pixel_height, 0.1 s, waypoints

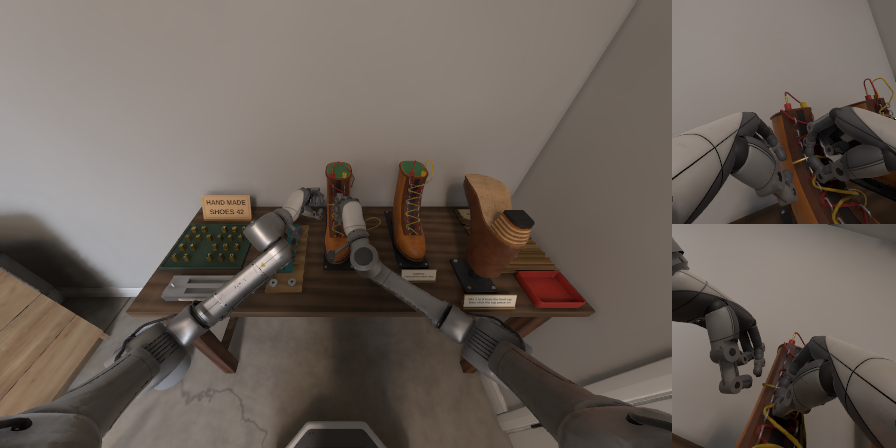R 2 458 600, -33 38 86, 3 -91 41, 0, tips 19 45 123, 19 58 125, 7 48 71, -11 46 63. L -46 459 594, 61 62 50, -7 67 -74, 5, tips 17 -35 122, 19 -67 124, 6 -47 79, -11 -43 72. Base. Head 0 42. Camera 617, 0 67 74, 100 0 0

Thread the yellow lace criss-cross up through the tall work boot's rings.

R336204159500501500500t501506498i501495498m500500502r500500501 L321205159502499498500t500500500i500500500m500500499r500500500 B500500500 E496499
